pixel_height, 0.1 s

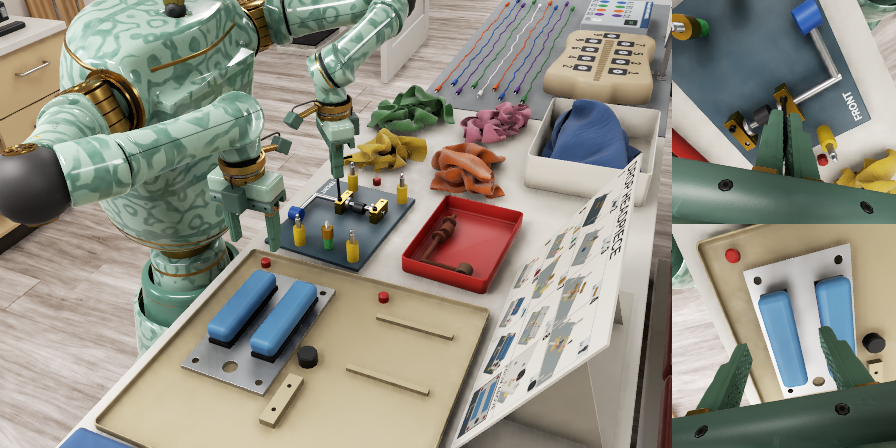R -165 596 826, 1 100 0, 90 0 -44, 64. L -33 626 1082, 0 100 1, -26 -1 96, 4. Base. Camera 737, -3 57 82, 100 6 0

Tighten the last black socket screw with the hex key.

R254237141 L336170111501523501496 B500500500
